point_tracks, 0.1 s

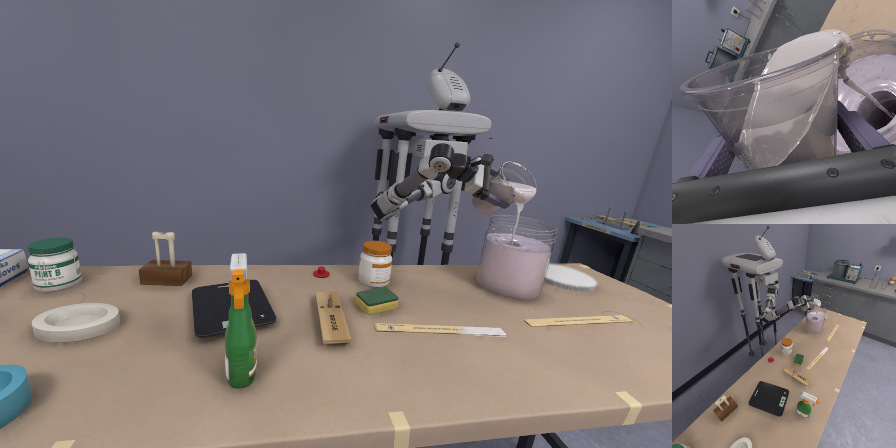R 508 -99 937, 90 42 13, -30 80 -52, 97. Base. Camera 421, 6 -96 -28
0: (469.9, 172.5, 0.921)
1: (503.6, 176.3, 0.967)
2: (502.8, 205.1, 0.907)
base: (0.000, 0.000, 0.000)

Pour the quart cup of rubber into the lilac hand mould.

0: (469.6, 172.1, 0.920)
1: (503.2, 176.4, 0.966)
2: (501.7, 204.7, 0.909)
